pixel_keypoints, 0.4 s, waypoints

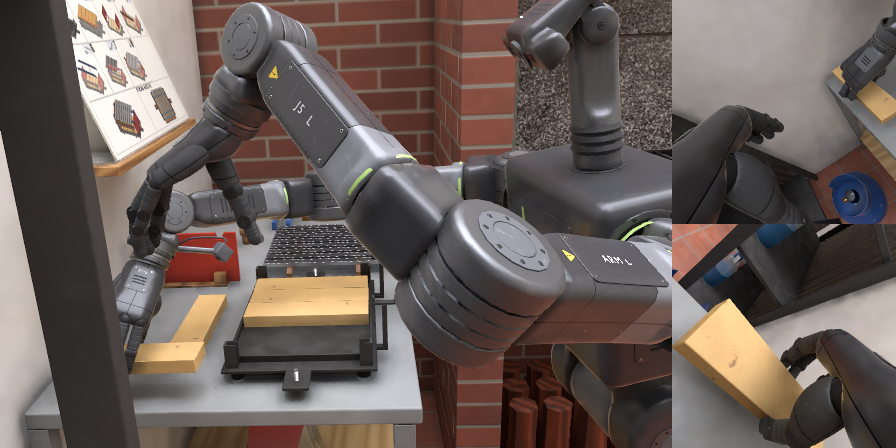R -313 198 972, -30 90 31, -4 32 -95, 50, tips 16 13 124, 23 78 125, 6 78 125, -10 42 56, -22 42 51. L -148 14 706, 9 93 35, 99 -5 -12, 96, tips 15 12 123, 21 -106 124, 4 -106 125, -13 -107 122, -28 -104 102. Base. Camera 1364, -5 -95 -31

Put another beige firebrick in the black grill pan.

R357532501346621500336648516t502535491i498481496m500482494r500501500l501499501 L347358500 B500500500
